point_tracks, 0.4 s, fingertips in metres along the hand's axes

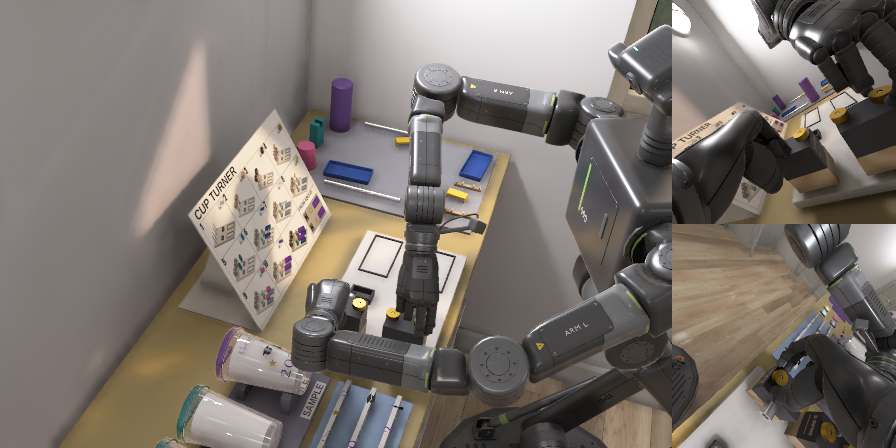R 162 182 1538, -5 77 63, -5 63 -77, 30, tips 15 24 124, 24 69 125, 6 69 125, -10 40 66, -22 39 59. L 8 165 1560, 8 32 95, -16 94 -30, 0, tips 21 -44 80, 17 -51 125, 6 -43 75, -10 -40 67, -22 -39 60. Base. Camera 2029, 6 -77 -63
0: (428.5, 272.9, 1.462)
1: (420.5, 310.0, 1.557)
2: (421.3, 329.2, 1.518)
3 thumb: (0.015, 0.024, 0.124)
4 index: (0.024, 0.069, 0.125)
5 middle: (0.006, 0.069, 0.125)
6 ring: (-0.010, 0.040, 0.066)
7 little: (-0.022, 0.039, 0.059)
10: (334.2, 294.5, 1.447)
11: (338.5, 314.1, 1.557)
12: (340.2, 303.9, 1.563)
13 thumb: (0.021, -0.044, 0.080)
14 index: (0.017, -0.051, 0.125)
15 middle: (0.006, -0.043, 0.075)
16 ring: (-0.010, -0.040, 0.067)
17 little: (-0.022, -0.039, 0.060)
base: (0.000, 0.000, 0.000)

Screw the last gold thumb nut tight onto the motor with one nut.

0: (428.4, 273.3, 1.462)
1: (420.3, 313.5, 1.551)
2: (420.9, 326.1, 1.526)
3 thumb: (0.016, 0.034, 0.124)
4 index: (0.024, 0.061, 0.125)
5 middle: (0.006, 0.061, 0.125)
7 little: (-0.021, 0.039, 0.059)
10: (334.3, 298.8, 1.458)
11: (338.9, 318.9, 1.568)
12: (340.5, 308.9, 1.574)
14 index: (0.016, -0.053, 0.125)
17 little: (-0.023, -0.039, 0.061)
